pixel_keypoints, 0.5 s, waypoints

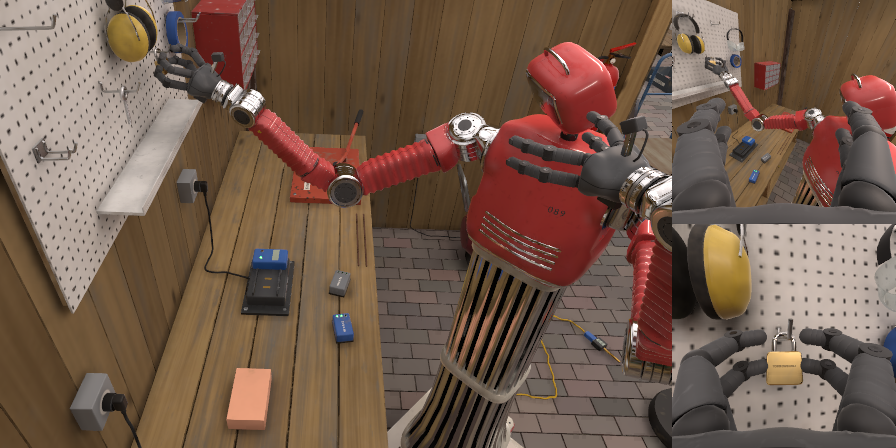R -421 -406 1186, -85 -50 -16, 21 -60 77, 32, tips 18 -24 131, 18 23 131, -18 25 130, -18 -25 130. L 343 -131 767, -39 -53 75, 92 -31 26, 126, tips 18 74 147, 18 -74 147, -18 -74 147, -18 74 147. Camera 1274, 4 -78 -63

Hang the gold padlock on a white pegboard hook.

R371289500318258490335241510t500486509i500516510m500490506r500510506 L779426500
